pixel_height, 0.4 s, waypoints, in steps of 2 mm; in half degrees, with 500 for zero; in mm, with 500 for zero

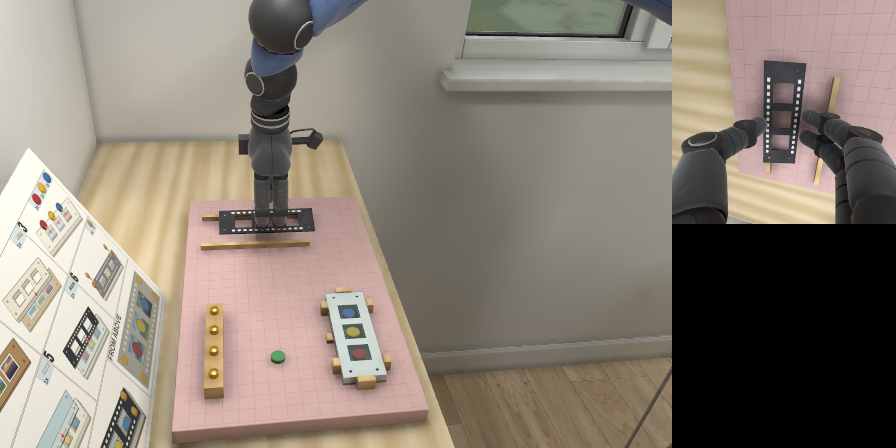R -84 571 919, -3 98 19, 15 20 -97, 44, tips 0 -34 177, 15 32 178, -15 32 178. Camera 1502, 3 55 84, 100 -6 0

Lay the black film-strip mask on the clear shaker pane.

R267207463501500501501t500500500i500500500m500500500
